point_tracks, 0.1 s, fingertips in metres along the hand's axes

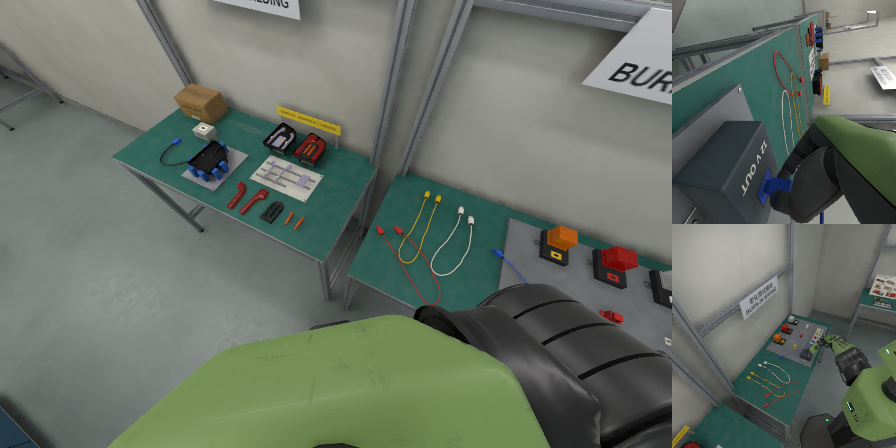R 626 288 664, 37 -22 90, -86 -45 24, 4, tips 14 33 124, 16 60 125, 6 45 63, -10 43 56. Base. Camera 797, 0 -49 -87
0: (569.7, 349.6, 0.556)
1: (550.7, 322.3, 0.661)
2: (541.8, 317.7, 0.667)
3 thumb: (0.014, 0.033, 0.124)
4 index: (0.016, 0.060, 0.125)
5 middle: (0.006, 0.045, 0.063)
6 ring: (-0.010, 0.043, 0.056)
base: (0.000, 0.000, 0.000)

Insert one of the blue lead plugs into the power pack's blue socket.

0: (568.4, 350.3, 0.558)
1: (549.6, 323.3, 0.663)
2: (542.3, 319.4, 0.669)
3 thumb: (0.019, 0.058, 0.113)
4 index: (0.021, 0.032, 0.113)
6 ring: (-0.010, 0.043, 0.055)
